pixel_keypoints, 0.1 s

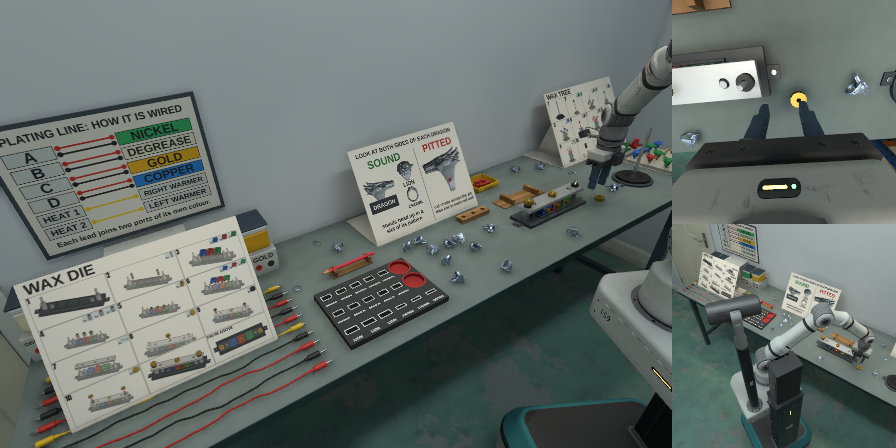R 855 -134 1215, 9 85 53, 88 -32 36, 42. Base. Camera 670, -9 -85 -53

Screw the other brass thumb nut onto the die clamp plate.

R773396517758452513765442520 B500500500
